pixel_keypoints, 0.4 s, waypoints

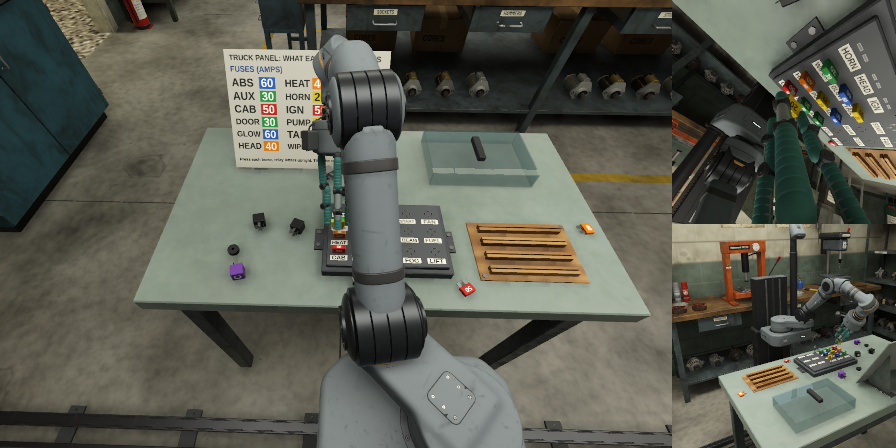R 4 -9 666, 0 96 28, 1 -28 96, 34. Base. Head 2 54. Camera 646, 0 -59 -81

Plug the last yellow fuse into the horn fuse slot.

R503379580503463586503457569 B500500500 E499500
